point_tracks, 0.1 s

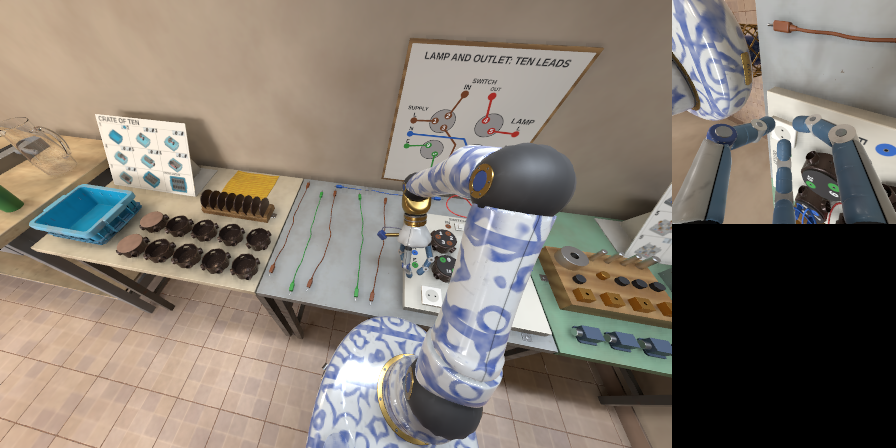R 228 138 671, 6 94 33, 62 -30 73, 24, tips 0 -20 146, 18 10 147, -17 10 147. Base. Head 12 52. Camera 716, 0 -62 -78
0: (413.4, 232.0, 0.631)
1: (408.4, 272.6, 0.654)
2: (413.8, 266.0, 0.687)
3: (0.000, -0.020, 0.146)
4: (0.018, 0.010, 0.147)
5: (-0.017, 0.010, 0.147)
base: (0.000, 0.000, 0.000)
head: (0.202, 0.900)

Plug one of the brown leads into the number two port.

0: (396.7, 234.4, 0.661)
1: (390.3, 274.7, 0.668)
2: (391.7, 269.1, 0.709)
